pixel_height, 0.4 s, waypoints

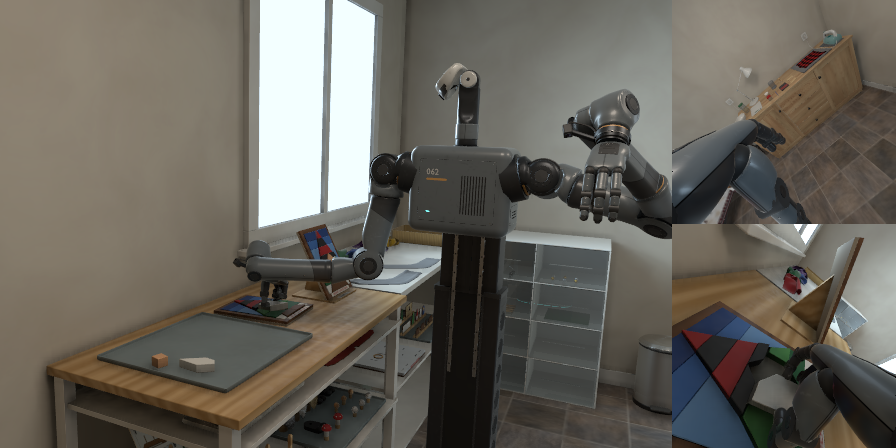R -198 567 1851, -1 100 -1, 51 1 86, 24, tips 17 19 108, 26 74 109, 6 45 65, -13 42 58. L 496 127 1077, 0 100 0, 47 0 88, 96, tips 17 13 122, 29 -106 123, 6 -107 125, -18 -107 121. Base. Camera 603, 0 15 99, 100 -3 0

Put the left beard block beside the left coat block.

R271306031500500500485t501505499i500496499m500500500r500500500 L593210476 B500500500
